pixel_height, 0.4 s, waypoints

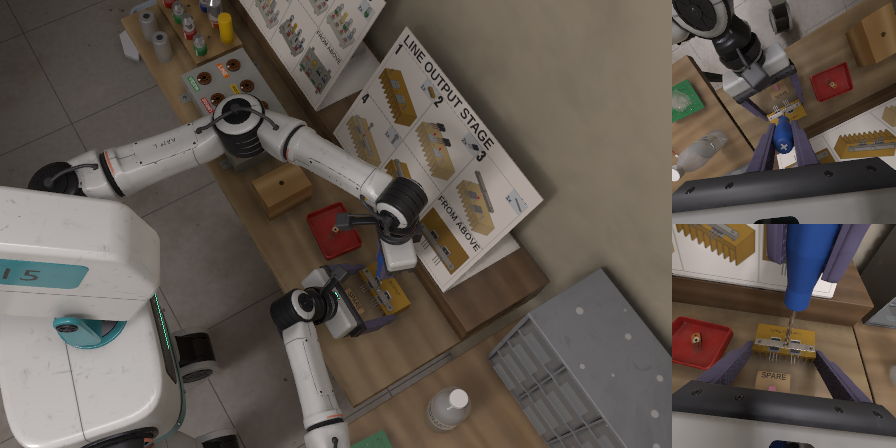R 132 1386 470, 61 71 36, 51 0 -86, 112. L 141 1232 475, 0 100 0, -19 0 98, 27. Base. Camera 1415, 4 91 41, 100 -4 0

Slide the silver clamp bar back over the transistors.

R372293029500500500490 L384262189500456501473 B500500500
